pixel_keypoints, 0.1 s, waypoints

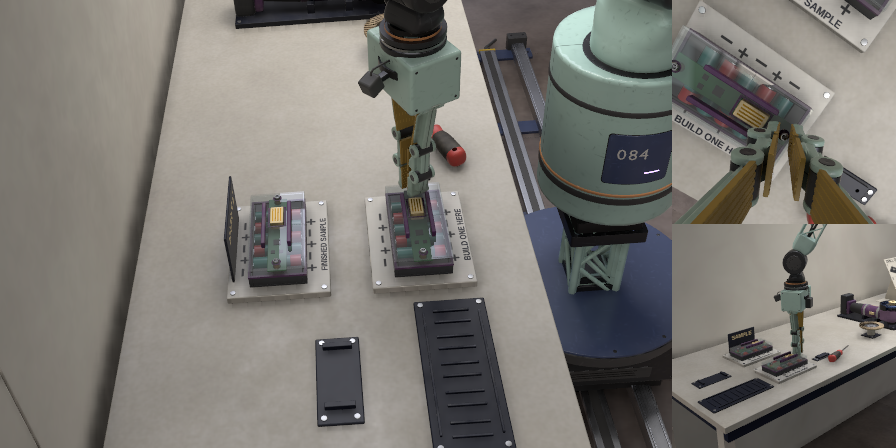R 118 -71 1339, 6 73 68, -47 -58 67, 12. Camera 933, -6 -73 -68

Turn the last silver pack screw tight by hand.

R576333500579434503572423497
